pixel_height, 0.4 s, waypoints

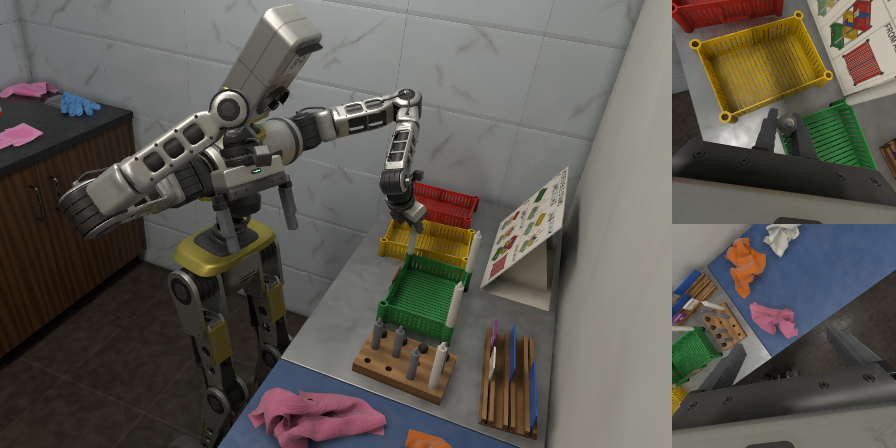R -78 495 761, 29 91 -30, -72 0 -69, 110. L 292 777 1289, 45 82 35, 61 0 -79, 19. Base. Camera 936, 4 52 85, 100 -9 0

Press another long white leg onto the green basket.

L414229148500500500481 B500500500
